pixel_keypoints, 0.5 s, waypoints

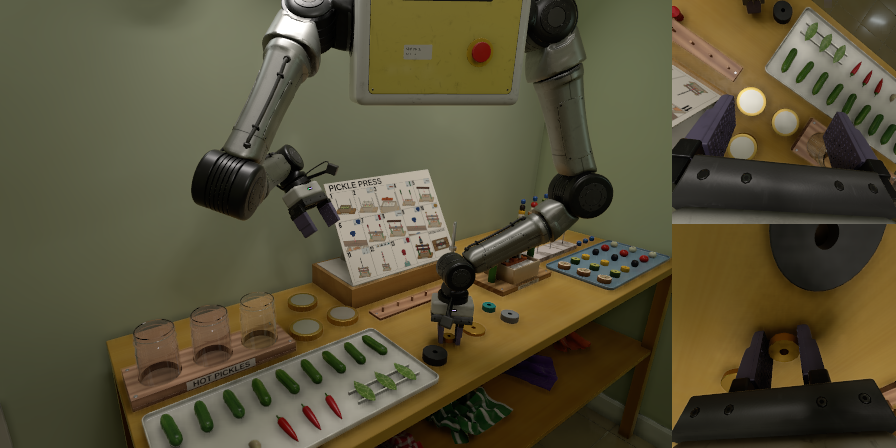R 277 275 1033, 0 95 31, -98 -6 18, 29. L -36 1 1016, 52 85 -6, -50 25 -83, 94. Base. Camera 594, 0 -95 -31

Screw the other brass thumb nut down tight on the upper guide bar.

R616589498616656500608655495 B500500500
